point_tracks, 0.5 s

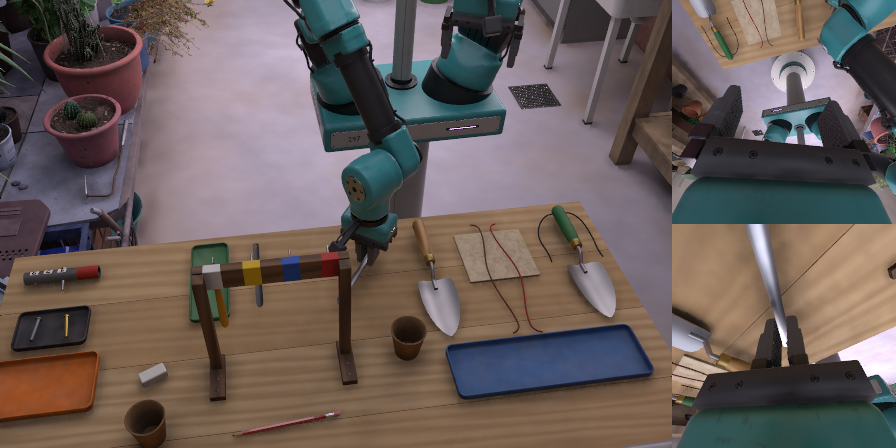R 63 58 1277, 1 72 69, -89 -30 33, 11. L 231 -279 1058, 1 72 69, -96 -19 21, 94. Camera 1784, -1 -72 -69
0: (368.6, 207.1, 1.194)
1: (374.4, 255.1, 1.272)
2: (360.1, 250.0, 1.283)
10: (489.4, -22.7, 0.975)
11: (442.9, 45.5, 1.070)
12: (513.8, 55.0, 1.046)

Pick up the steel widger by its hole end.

0: (368.1, 200.9, 1.179)
1: (372.8, 247.8, 1.261)
2: (363.2, 244.4, 1.268)
10: (488.1, -17.7, 0.978)
11: (453.4, 51.6, 1.068)
12: (499.1, 58.7, 1.052)
